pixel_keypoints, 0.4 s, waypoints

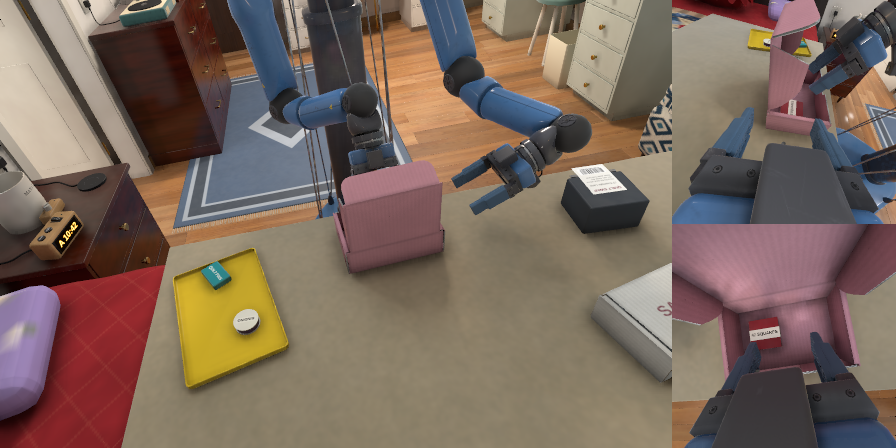R 101 -50 937, 22 96 17, -97 23 -5, 72. L 275 -64 877, -83 51 23, -19 -65 74, 82. Base. Camera 716, -14 -73 -66

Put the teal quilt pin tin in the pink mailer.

R471396487504468488464482488 L683406500 B500500500
